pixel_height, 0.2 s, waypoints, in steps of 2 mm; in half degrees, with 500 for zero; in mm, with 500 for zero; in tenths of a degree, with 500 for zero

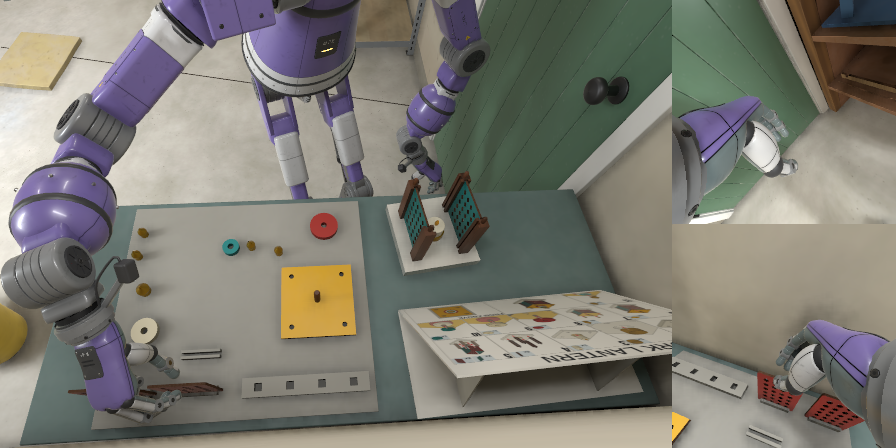R -225 603 53, 42 91 -2, 6 -5 -100, 15, tips 15 32 124, 23 62 125, 6 62 125, -10 40 66. L 321 1101 722, -8 100 2, -97 -8 24, 40, tips 15 -19 124, 21 -74 125, 4 -74 125, -12 -75 122. Base. Camera 1572, 2 89 46, 100 -2 0

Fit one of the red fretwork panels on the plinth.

R173384475500500500496t501504499i500498499m500498499r500500499 L421186236500501500501t500500500m500500500r500500500 B499500499
